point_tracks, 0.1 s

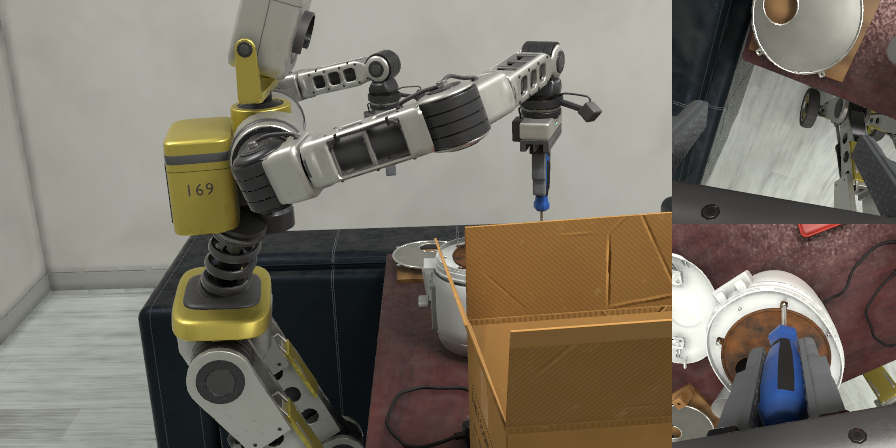R 343 -65 1617, 8 93 35, -38 35 -85, 24. L 112 -134 2094, 7 94 33, 6 33 -94, 110. Base. Camera 817, -7 -94 -33
0: (540.1, 113.8, 1.575)
1: (543.0, 179.7, 1.636)
2: (537.7, 188.0, 1.598)
10: (383.9, 106.7, 2.054)
11: (390.2, 169.5, 2.033)
12: (383.6, 153.4, 2.155)
base: (0.000, 0.000, 0.000)

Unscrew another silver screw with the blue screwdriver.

0: (542.7, 117.2, 1.577)
1: (540.3, 185.1, 1.629)
2: (543.9, 188.8, 1.610)
10: (384.3, 106.7, 2.054)
11: (390.5, 169.5, 2.033)
12: (384.0, 153.3, 2.155)
